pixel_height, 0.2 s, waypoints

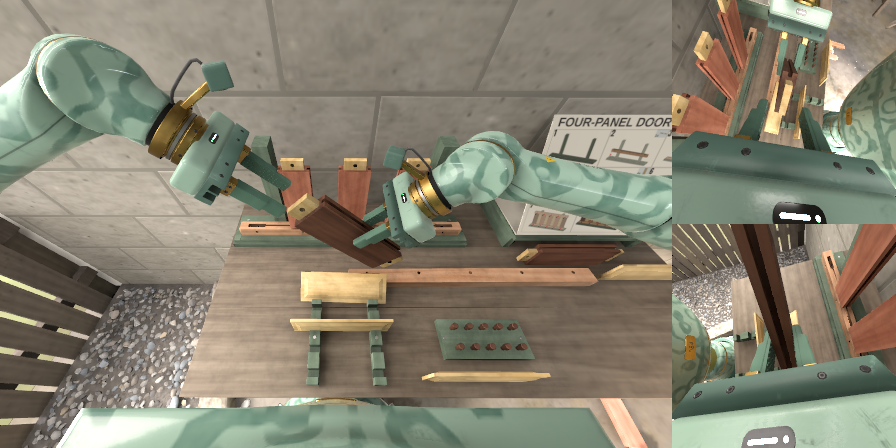R 45 339 246, -70 71 0, 0 0 100, 24. L -85 241 247, 70 71 1, 0 1 -100, 45. Base. Head 0 51. Camera 600, 0 78 62, 100 0 0

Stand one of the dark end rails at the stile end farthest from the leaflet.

R360233261500500500476 L282196355 B500500500 E499499
